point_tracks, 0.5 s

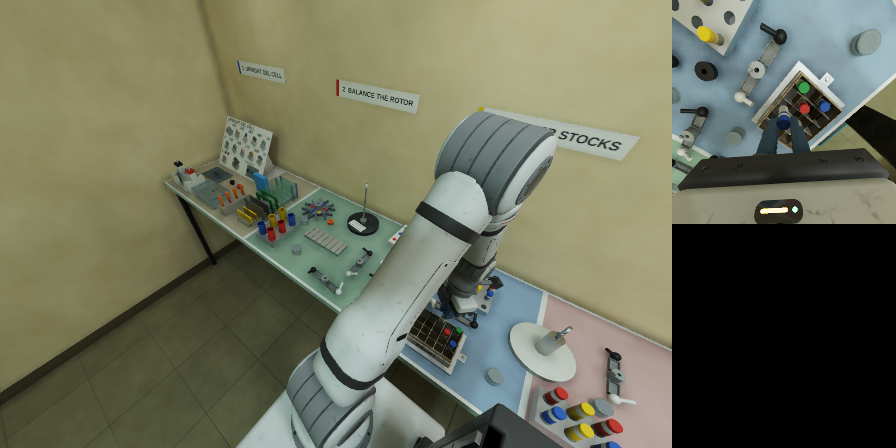R 326 259 740, 0 74 67, 11 67 -74, 17. Base. Camera 1580, 0 -74 -67
0: (458.7, 287.3, 0.659)
1: (442.5, 304.8, 0.753)
2: (447.9, 316.3, 0.726)
base: (0.000, 0.000, 0.000)

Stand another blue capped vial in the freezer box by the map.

0: (458.3, 288.2, 0.662)
1: (442.6, 306.4, 0.754)
2: (447.2, 316.2, 0.731)
